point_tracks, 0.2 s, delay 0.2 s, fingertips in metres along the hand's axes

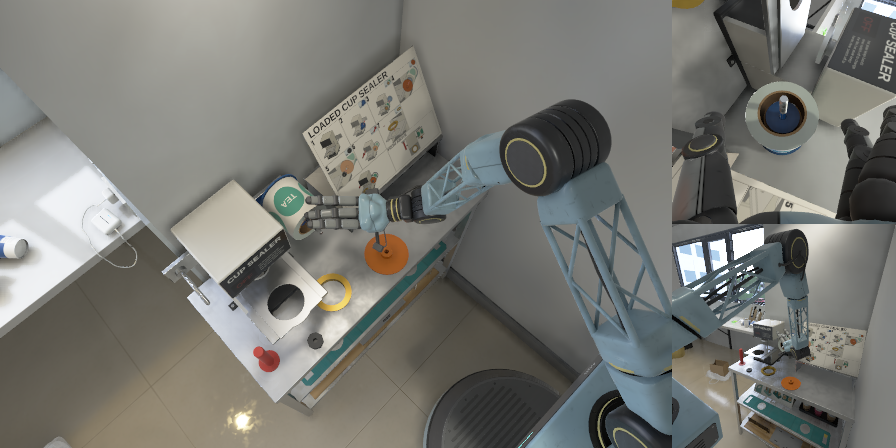R -25 -10 1212, -93 13 35, -37 -14 -92, 152, tips 0 -93 176, 30 124 157, 0 91 178, -30 123 158. Base. Camera 1281, -7 -45 -89
0: (367.7, 213.1, 1.169)
1: (337.3, 223.9, 1.291)
2: (312.3, 214.4, 1.133)
3 thumb: (0.000, -0.093, 0.176)
4 index: (0.030, 0.124, 0.157)
5 middle: (0.000, 0.091, 0.178)
6 ring: (-0.030, 0.123, 0.158)
base: (0.000, 0.000, 0.000)

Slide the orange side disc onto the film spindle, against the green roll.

0: (374.1, 217.4, 1.166)
1: (343.4, 229.8, 1.282)
2: (319.5, 214.1, 1.143)
3 thumb: (0.000, -0.081, 0.176)
4 index: (0.030, 0.125, 0.156)
5 middle: (0.000, 0.078, 0.178)
6 ring: (-0.030, 0.125, 0.157)
